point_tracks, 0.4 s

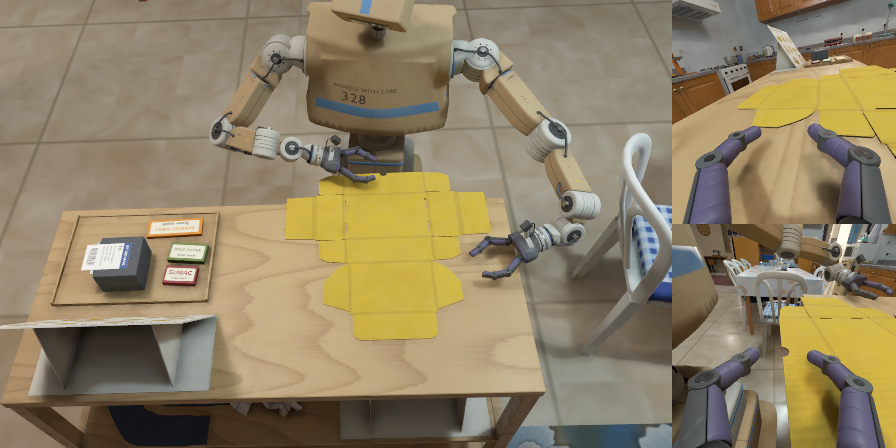R 100 -161 1716, 97 20 15, -8 80 -59, 55, tips 0 -36 146, 0 35 147. L 368 99 1506, -93 37 -3, -29 -69 66, 54, tips 0 36 146, 0 -34 147. Base. Camera 2163, -4 -59 -81
0: (329.5, 157.8, 1.698)
1: (370.5, 157.4, 1.738)
2: (369.3, 176.8, 1.694)
3: (0.000, -0.036, 0.146)
4: (0.000, 0.035, 0.147)
10: (524.2, 244.7, 1.510)
11: (474.0, 251.6, 1.530)
12: (487.3, 272.9, 1.481)
13: (0.000, 0.036, 0.146)
14: (0.000, -0.034, 0.147)
base: (0.000, 0.000, 0.000)

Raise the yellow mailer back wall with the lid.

0: (330.7, 164.7, 1.725)
1: (371.1, 163.9, 1.765)
2: (370.0, 183.3, 1.721)
4: (0.000, 0.036, 0.147)
10: (518.1, 247.7, 1.515)
11: (467.9, 253.2, 1.535)
12: (480.9, 275.3, 1.486)
14: (0.000, -0.036, 0.147)
